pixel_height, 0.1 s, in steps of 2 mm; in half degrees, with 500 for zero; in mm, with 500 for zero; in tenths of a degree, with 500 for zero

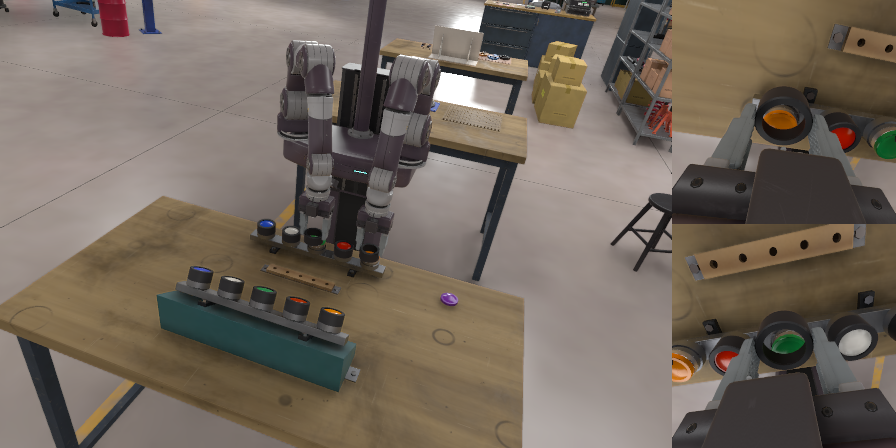R 12 781 1197, 0 100 0, -94 0 33, 59. L 178 780 1137, 0 100 -1, -94 0 34, 58. Base. Camera 1752, 5 53 85, 100 -10 0

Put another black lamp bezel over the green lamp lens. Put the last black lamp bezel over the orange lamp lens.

R313231486500500500490 L370246486500500500490 B500500500
